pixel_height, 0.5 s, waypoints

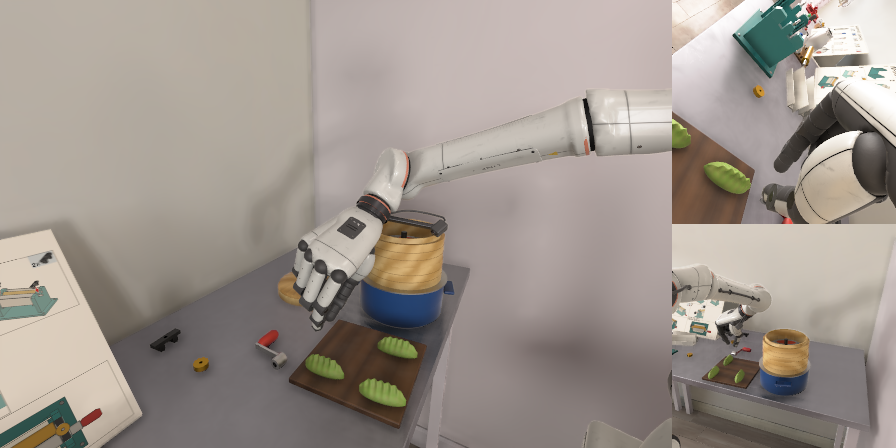R -20 313 476, -32 95 7, -54 -12 -83, 5, tips 21 48 176, 22 86 178, 9 62 105, -14 57 94, -30 56 84. Base. Camera 428, 0 29 96, 100 0 0

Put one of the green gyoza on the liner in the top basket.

R323333082499495502499t500500500i499499500m500500500r500500500l500500500 B500500500
